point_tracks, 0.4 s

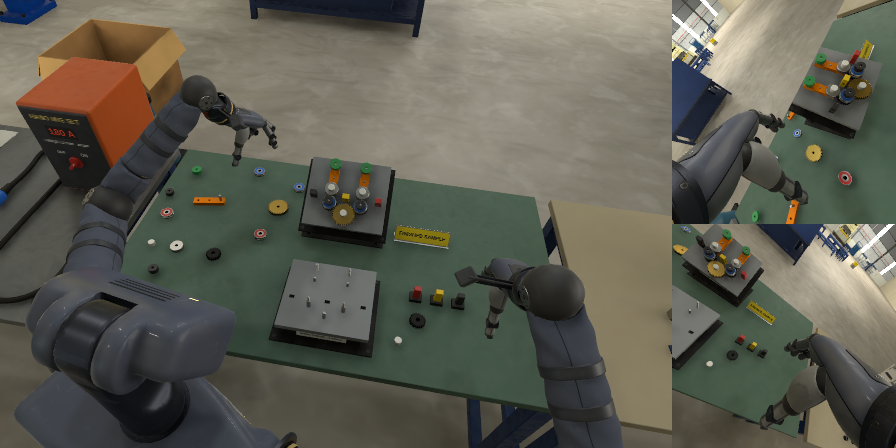R 274 140 748, -4 67 74, 21 -72 66, 96, tips 15 -12 123, 21 106 124, 4 106 125, -13 107 122, -28 104 102. L -203 -180 1046, -4 67 74, -72 50 -49, 96, tips 15 11 123, 23 -103 125, 6 -105 125, -10 -40 68, -22 -39 62. Base. Camera 938, 4 -67 -74
0: (511.8, 260.9, 0.659)
1: (489.1, 330.1, 0.709)
2: (487.1, 275.4, 0.786)
3: (0.015, -0.012, 0.123)
4: (0.021, 0.106, 0.124)
5: (0.004, 0.106, 0.125)
6: (-0.013, 0.107, 0.122)
7: (-0.028, 0.104, 0.102)
10: (248.1, 109.2, 0.957)
11: (234.5, 161.0, 1.018)
12: (272.1, 141.7, 1.074)
13: (0.015, 0.011, 0.123)
14: (0.023, -0.103, 0.125)
15: (0.006, -0.105, 0.125)
16: (-0.010, -0.040, 0.068)
17: (-0.022, -0.039, 0.062)
base: (0.000, 0.000, 0.000)

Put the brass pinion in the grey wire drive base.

10: (253.4, 122.8, 1.002)
11: (244.1, 169.6, 1.068)
12: (272.2, 154.2, 1.114)
13: (0.015, -0.003, 0.124)
14: (0.023, -0.090, 0.126)
15: (0.006, -0.091, 0.125)
16: (-0.010, -0.040, 0.066)
17: (-0.022, -0.040, 0.060)
